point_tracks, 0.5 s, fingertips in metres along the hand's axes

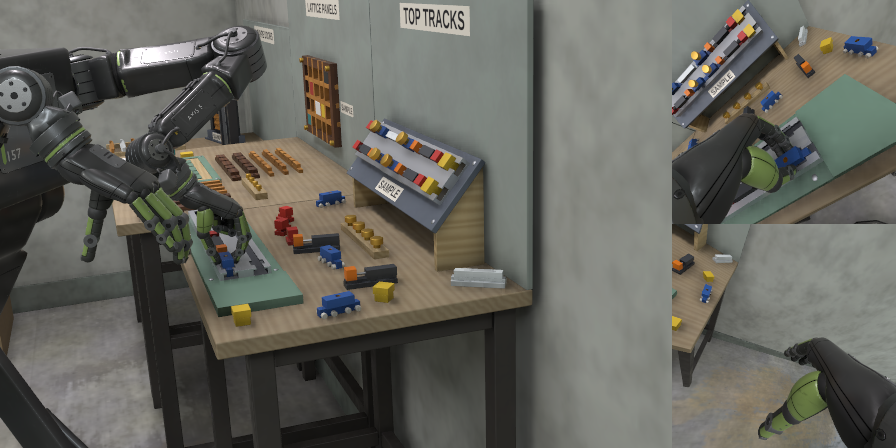R -243 32 1054, 6 96 29, 100 -4 -7, 96, tips 15 -12 123, 21 106 124, 4 106 125, -13 107 122, -28 104 102. L -194 56 1534, 8 96 28, -96 15 -22, 15, tips 15 -32 124, 24 -62 125, 6 -61 125, -10 -43 56, -22 -42 51. Base. Camera 516, -6 -96 -28
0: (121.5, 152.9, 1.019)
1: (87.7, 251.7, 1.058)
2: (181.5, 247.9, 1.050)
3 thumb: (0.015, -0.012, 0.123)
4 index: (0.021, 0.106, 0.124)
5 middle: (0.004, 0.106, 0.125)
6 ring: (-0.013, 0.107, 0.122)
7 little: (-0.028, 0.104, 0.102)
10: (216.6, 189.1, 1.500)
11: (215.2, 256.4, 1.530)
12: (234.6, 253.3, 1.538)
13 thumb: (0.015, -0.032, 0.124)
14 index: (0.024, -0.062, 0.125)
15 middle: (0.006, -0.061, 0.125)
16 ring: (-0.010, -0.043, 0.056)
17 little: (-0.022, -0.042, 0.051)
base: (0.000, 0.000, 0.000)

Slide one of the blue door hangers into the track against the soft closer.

0: (121.3, 153.2, 1.019)
1: (87.6, 252.1, 1.057)
2: (181.4, 248.3, 1.049)
10: (216.5, 189.1, 1.499)
11: (212.4, 256.8, 1.529)
12: (237.3, 252.8, 1.538)
13 thumb: (0.015, -0.026, 0.125)
14 index: (0.024, -0.067, 0.125)
15 middle: (0.006, -0.067, 0.125)
16 ring: (-0.010, -0.042, 0.056)
17 little: (-0.021, -0.042, 0.051)
